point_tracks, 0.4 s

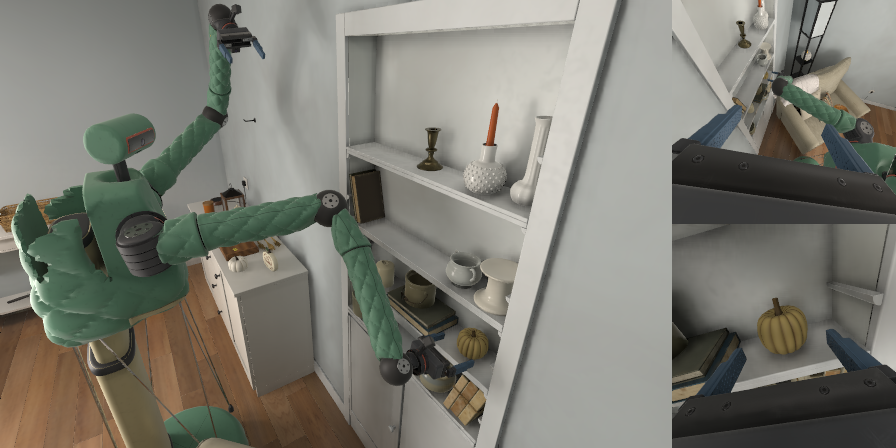R 347 368 1058, 90 -8 44, 43 39 -81, 110. L -308 -575 1243, 51 81 -29, -81 34 -48, 110. Camera 852, -2 -90 -44
0: (421.1, 358.8, 1.005)
1: (438.8, 334.4, 1.111)
2: (469.9, 364.3, 1.005)
10: (230.6, 32.9, 1.278)
11: (227.6, 58.0, 1.212)
12: (262.6, 53.5, 1.274)

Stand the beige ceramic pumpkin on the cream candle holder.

0: (427.3, 356.7, 1.016)
1: (444.3, 332.7, 1.121)
2: (475.7, 362.2, 1.015)
10: (230.5, 32.8, 1.277)
11: (227.4, 58.0, 1.211)
12: (262.5, 53.5, 1.274)
